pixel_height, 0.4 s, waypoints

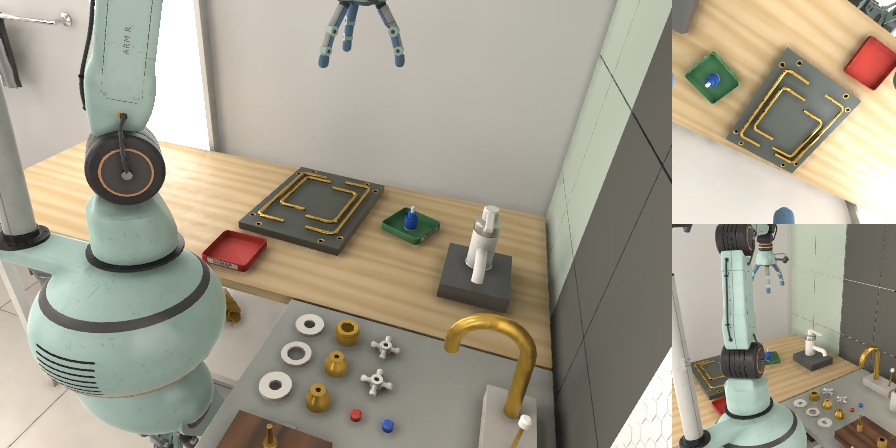R 48 206 917, 0 100 0, -95 0 31, 142, tips 0 -82 147, 71 41 147, -71 41 147. Base. Camera 696, 2 54 84, 100 -4 0

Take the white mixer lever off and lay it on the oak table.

R355053490500500500500 B506495512
